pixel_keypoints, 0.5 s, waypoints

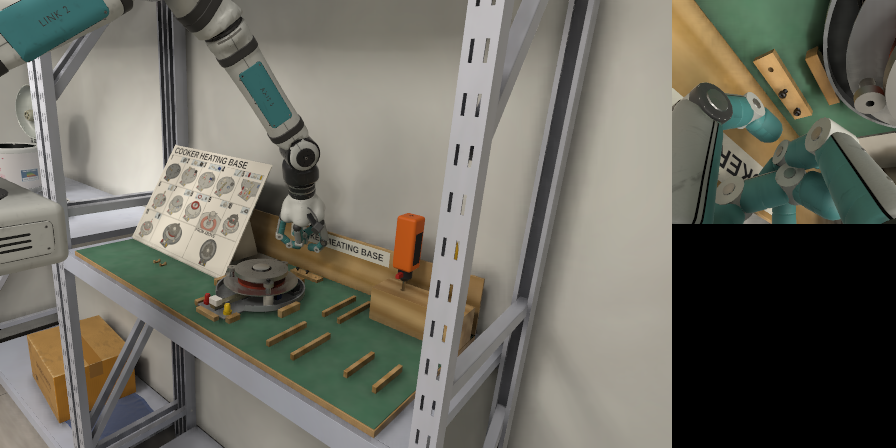R -73 56 1058, 1 83 56, -85 -29 45, 17, tips 0 -16 132, -14 5 112, 10 13 133, -10 13 133, 22 7 87. Base. Camera 451, 6 -96 -28

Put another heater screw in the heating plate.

R467497526475560526465554523t500500501i493502485m500500499r500499499l499499506 B500500500
